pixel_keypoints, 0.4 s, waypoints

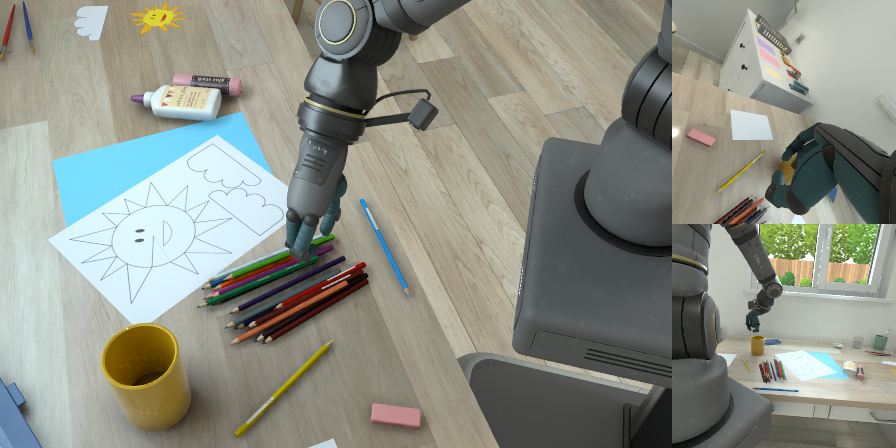R -19 20 744, 0 67 75, -48 66 -59, 8, tips 14 25 90, 15 54 92, 5 37 63. Camera 759, 0 -66 -75

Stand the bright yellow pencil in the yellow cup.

R472476547476575544476610538t500500500i500501500m500501500
